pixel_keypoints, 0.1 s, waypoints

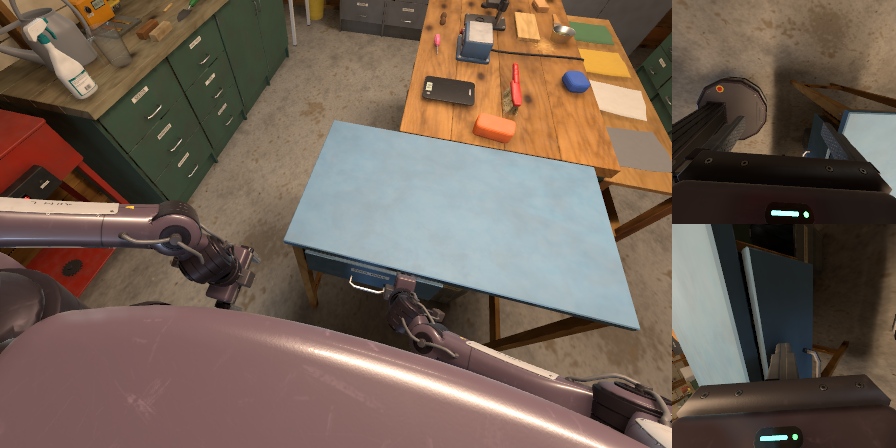R 188 178 811, 17 -11 98, -20 97 15, 0. L -217 143 662, 3 40 92, 26 -89 38, 110. Base. Camera 1618, 0 -52 -86

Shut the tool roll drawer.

R566606505564578504562587504 L390568501420549501399627499 B500501500
